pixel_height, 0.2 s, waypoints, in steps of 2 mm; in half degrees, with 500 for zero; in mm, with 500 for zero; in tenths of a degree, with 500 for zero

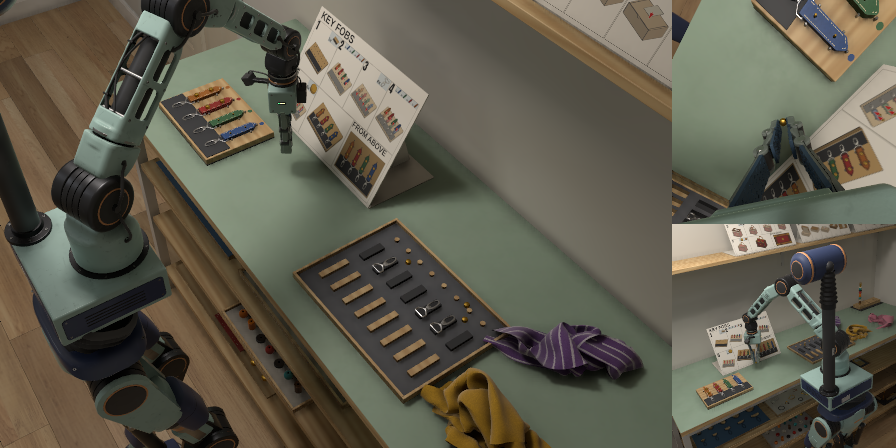R -119 1282 1493, 0 100 0, 3 0 100, 12. Base. Camera 2211, 0 72 69, 100 0 0

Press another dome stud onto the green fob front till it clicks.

R272130465501484501495 B500500500
